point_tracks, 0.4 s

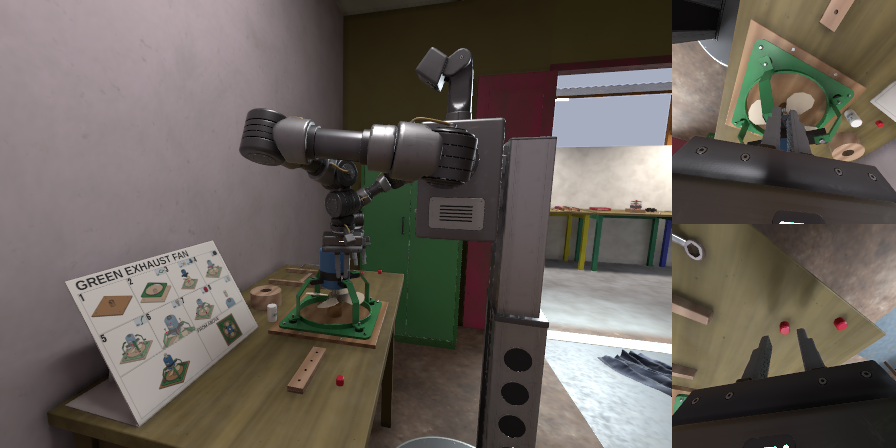R 114 182 1530, 10 99 -5, 86 -7 50, 36. L 17 143 934, 0 96 30, -100 -1 3, 10. Base. Camera 459, 0 -99 -14
0: (356.4, 236.2, 1.535)
1: (354.1, 262.1, 1.516)
2: (363.9, 260.6, 1.544)
10: (341.3, 233.0, 0.899)
11: (335.8, 272.0, 0.935)
12: (346.2, 272.2, 0.934)
base: (0.000, 0.000, 0.000)

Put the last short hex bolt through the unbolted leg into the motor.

0: (356.3, 236.1, 1.535)
1: (354.1, 262.0, 1.515)
2: (363.9, 260.5, 1.543)
10: (347.8, 231.2, 0.935)
11: (341.5, 269.2, 0.968)
12: (350.3, 268.6, 0.973)
